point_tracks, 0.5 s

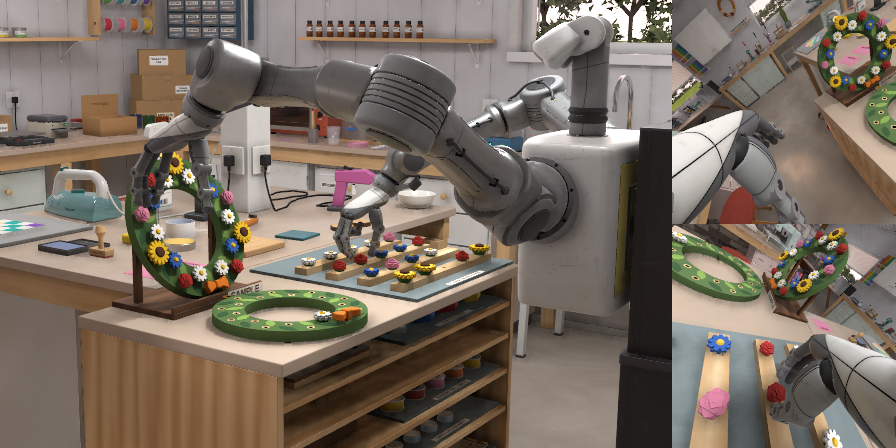R 56 62 2386, -1 98 18, -95 5 -30, 35, tips 14 25 134, 26 76 135, 7 76 135, -11 44 71. L -241 -35 1617, 0 98 19, 84 11 -53, 104, tips 9 10 133, 25 -112 135, 6 -113 135, -11 -113 131. Base. Camera 1421, 1 -98 -19
0: (360.2, 198.5, 2.364)
1: (371.1, 249.6, 2.394)
2: (348.2, 251.0, 2.378)
3: (0.014, 0.025, 0.134)
4: (0.026, 0.076, 0.135)
5: (0.007, 0.076, 0.135)
6: (-0.011, 0.044, 0.071)
10: (177.5, 122.7, 1.594)
11: (210.2, 204.0, 1.584)
12: (149.6, 196.5, 1.650)
13: (0.009, 0.010, 0.133)
14: (0.025, -0.112, 0.135)
15: (0.006, -0.113, 0.135)
16: (-0.011, -0.113, 0.131)
base: (0.000, 0.000, 0.000)

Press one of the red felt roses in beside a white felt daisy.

0: (360.6, 203.4, 2.365)
1: (368.7, 254.6, 2.394)
2: (351.3, 255.7, 2.381)
3: (0.015, 0.029, 0.134)
4: (0.026, 0.067, 0.136)
5: (0.007, 0.069, 0.135)
10: (177.6, 122.6, 1.594)
11: (210.4, 203.9, 1.584)
12: (149.8, 196.4, 1.650)
